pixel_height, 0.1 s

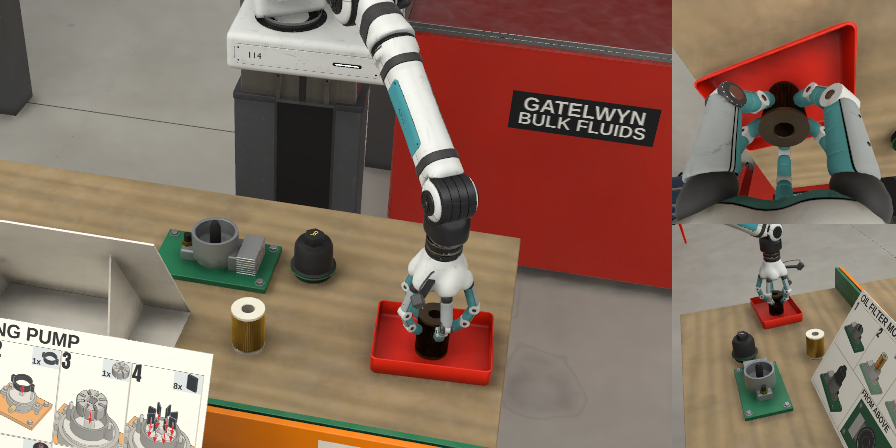R 212 1237 1395, 0 100 0, -17 0 98, 48, tips 0 -31 145, 31 -10 145, 19 27 145, -19 27 146, -31 -10 145. Base. Camera 1304, 2 60 80, 100 -4 0

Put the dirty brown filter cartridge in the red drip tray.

R433321066500500500502t500498499i501499500m501501500r499501500l499500500 B500500500
